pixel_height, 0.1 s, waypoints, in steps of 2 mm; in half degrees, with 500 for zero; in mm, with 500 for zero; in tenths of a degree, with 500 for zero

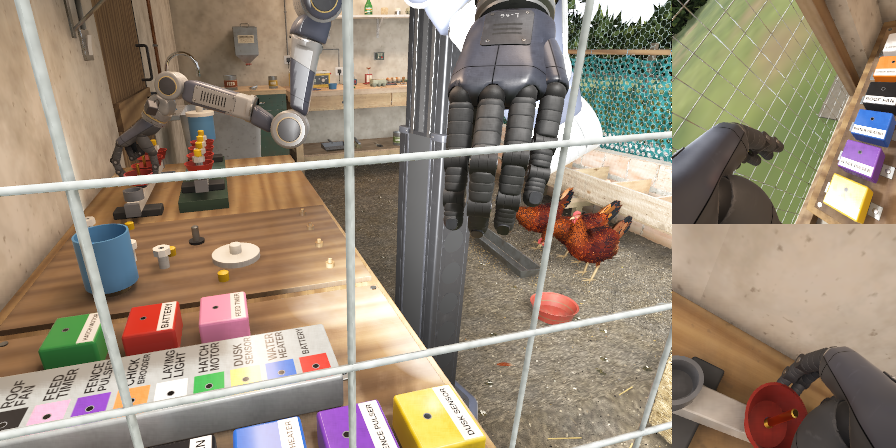R -509 285 1078, 0 100 0, -100 0 -10, 62, tips 15 7 124, 24 84 126, 6 84 125, -10 42 56, -22 42 51. L 108 111 341, 0 100 0, 37 0 93, 96, tips 15 12 123, 21 -106 124, 4 -106 125, -13 -107 122, -28 -104 102. Base. Camera 1221, -1 38 93, 100 2 0

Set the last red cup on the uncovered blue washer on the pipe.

R138172468500500500517t500490500i500510500m500511500r500499502l501498502 L470189555499500500500 B500500500
